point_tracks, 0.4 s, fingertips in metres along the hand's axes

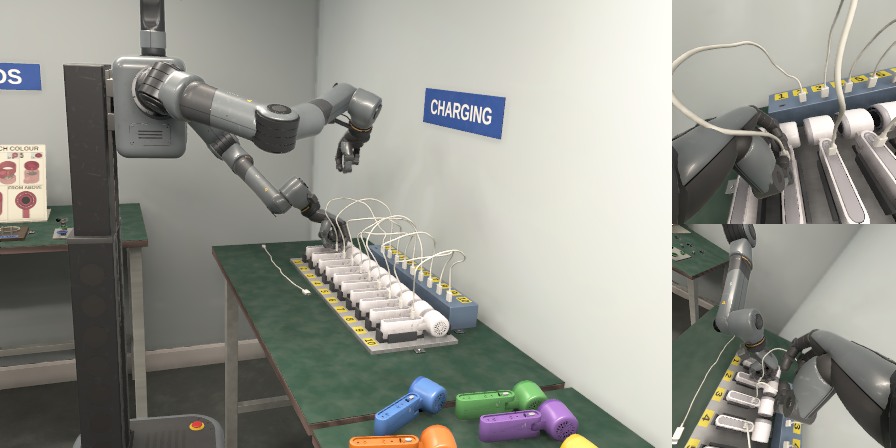R 22 -144 1747, -12 97 22, -14 -24 96, 6, tips 17 31 107, 25 62 109, 6 44 75, -13 40 66. L 4 77 1907, 17 98 -8, -83 10 -55, 0, tips 17 -34 107, 24 -51 109, 6 -44 64, -13 -42 57. Base. Camera 627, 5 -97 -25
0: (348.3, 129.2, 1.721)
1: (343.6, 172.6, 1.734)
2: (342.1, 171.2, 1.759)
3 thumb: (0.017, 0.031, 0.107)
4 index: (0.025, 0.062, 0.109)
5 middle: (0.006, 0.044, 0.075)
6 ring: (-0.013, 0.040, 0.066)
10: (329.9, 209.6, 1.916)
11: (333.7, 248.3, 1.901)
12: (339.1, 247.6, 1.912)
13 thumb: (0.017, -0.034, 0.107)
14 index: (0.024, -0.051, 0.109)
15 middle: (0.006, -0.044, 0.064)
16 ring: (-0.013, -0.042, 0.057)
base: (0.000, 0.000, 0.000)

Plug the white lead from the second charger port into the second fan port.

0: (348.8, 129.3, 1.721)
1: (344.0, 172.7, 1.734)
2: (342.6, 171.2, 1.759)
6 ring: (-0.014, 0.040, 0.066)
10: (329.9, 211.4, 1.916)
11: (333.5, 250.1, 1.901)
12: (338.9, 249.4, 1.912)
13 thumb: (0.020, -0.050, 0.099)
14 index: (0.023, -0.037, 0.099)
15 middle: (0.006, -0.045, 0.063)
16 ring: (-0.013, -0.043, 0.056)
